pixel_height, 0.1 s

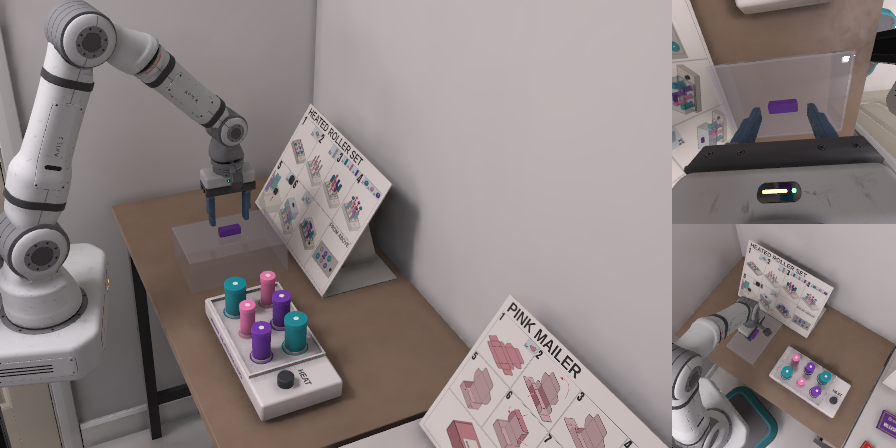R -189 949 1429, 0 100 -1, -91 0 -42, 66. Base. Camera 1085, 3 56 83, 100 -5 0

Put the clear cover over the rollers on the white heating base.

R228216131500498500500 B500500500
